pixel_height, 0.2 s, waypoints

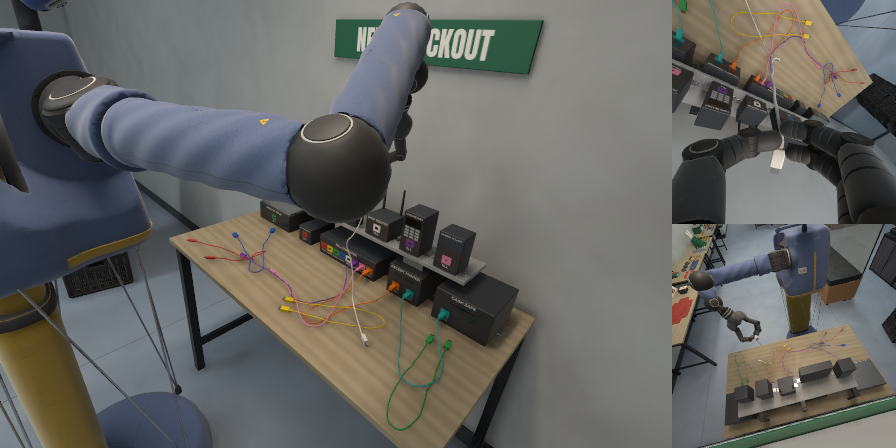R 118 263 941, -15 84 52, -95 -26 15, 0, tips 0 -14 159, 15 5 160, -15 12 160. Base. Camera 787, 3 45 89, 100 -6 0

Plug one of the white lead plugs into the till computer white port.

R364175467488504503500t500504497i500497499m500495498 B500500500
